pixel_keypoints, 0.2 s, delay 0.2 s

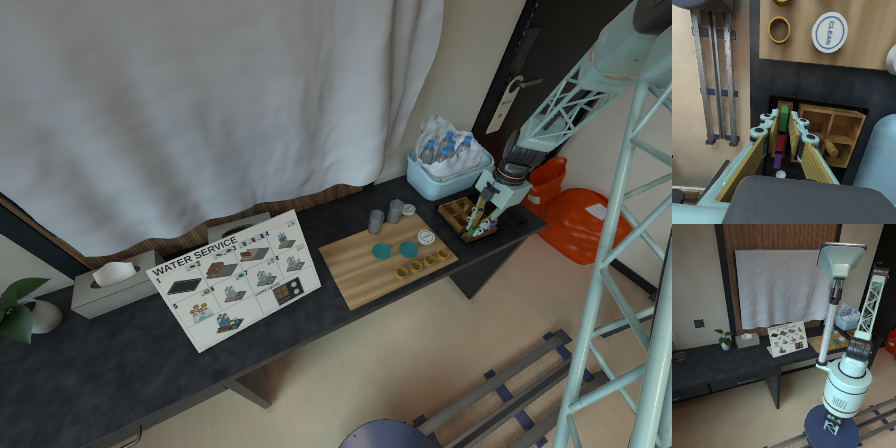R 520 13 979, 0 65 76, -38 -70 60, 22. Base. Camera 820, 0 -65 -76

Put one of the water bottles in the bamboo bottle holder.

R656460474647503472636488480 B500500500
